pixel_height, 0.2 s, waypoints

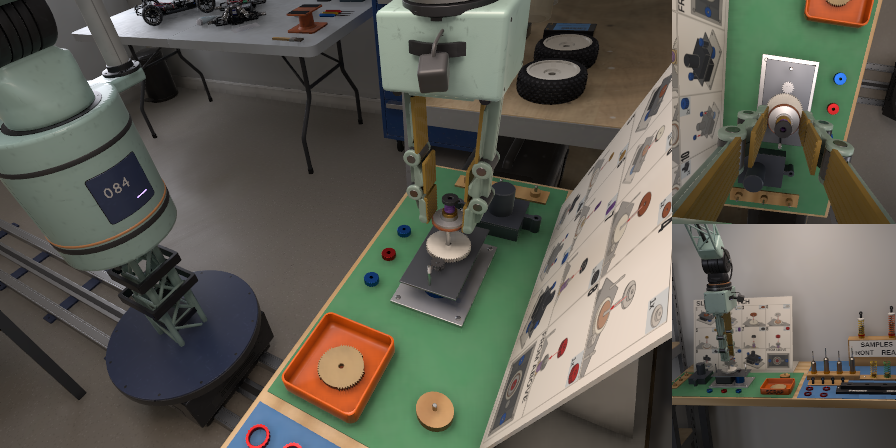R 90 352 423, 0 100 0, -85 0 52, 42. Camera 475, -10 65 76, 99 15 0

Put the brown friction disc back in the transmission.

R448210114500500500491
